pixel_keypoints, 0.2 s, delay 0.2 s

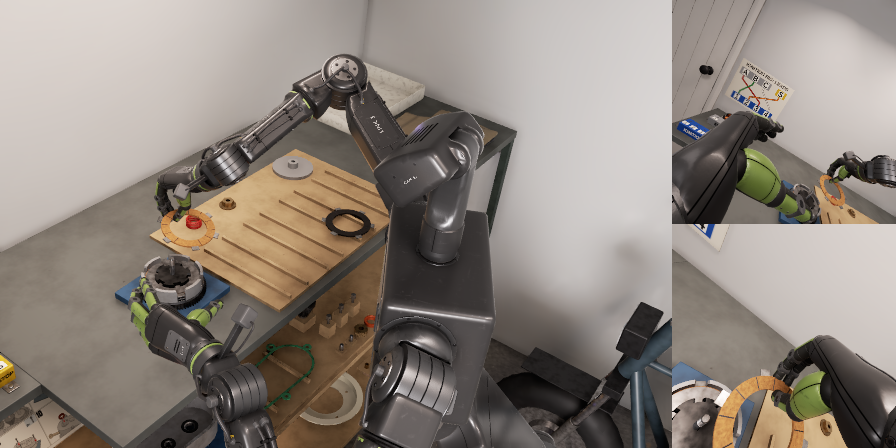R -342 -23 1611, -24 71 66, -79 -54 30, 9, tips 14 35 124, 23 58 125, 6 59 125, -10 43 56, -22 42 51. L -240 111 1192, -7 -38 92, 95 26 18, 96, tips 15 12 123, 21 -106 124, 4 -106 125, -13 -107 122, -28 -104 102. Base. Camera 1107, 9 -81 -58

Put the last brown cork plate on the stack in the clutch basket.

R317448491322523488315517487t501515495i499492497m500493497r500500500l500500500 L335666500381621500308593500 B500500500
